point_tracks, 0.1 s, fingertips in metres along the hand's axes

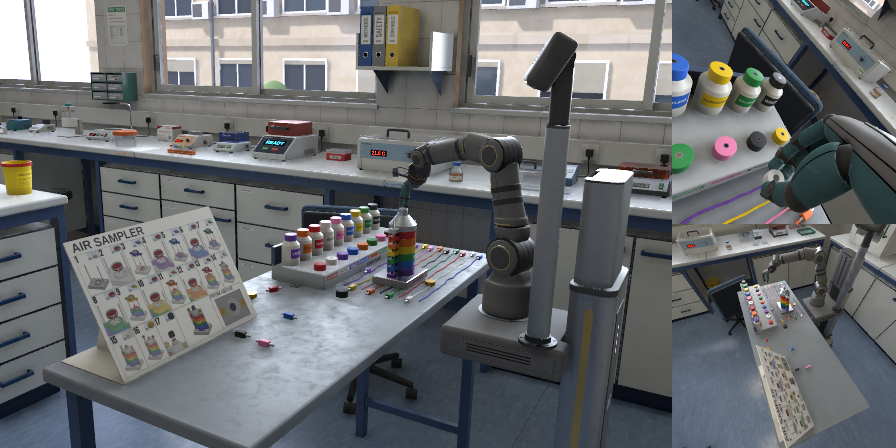R 219 -52 2072, -17 96 23, -4 -24 97, 11, tips 12 25 104, 18 48 105, 4 49 105. Base. Camera 606, 1 -97 -24
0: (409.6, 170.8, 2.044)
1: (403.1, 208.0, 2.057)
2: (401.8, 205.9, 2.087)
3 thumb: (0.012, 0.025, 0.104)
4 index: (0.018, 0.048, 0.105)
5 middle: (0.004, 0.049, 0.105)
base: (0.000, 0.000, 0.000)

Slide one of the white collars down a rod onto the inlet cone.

0: (413.6, 158.9, 1.981)
1: (407.9, 197.3, 1.995)
2: (405.3, 196.0, 2.013)
3 thumb: (0.013, 0.036, 0.101)
4 index: (0.017, 0.041, 0.102)
5 middle: (0.004, 0.046, 0.104)
